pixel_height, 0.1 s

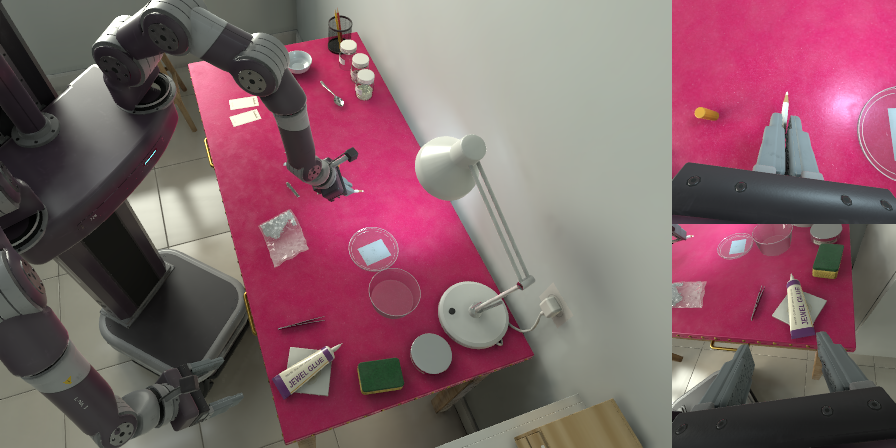R -183 948 225, 63 65 43, 56 1 -83, 70. L 62 1045 755, 48 82 30, 29 17 -94, 7. Camera 1113, 3 85 52, 100 -3 0

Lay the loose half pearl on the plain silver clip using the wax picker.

R224381164500500500500 L332187068503497503501
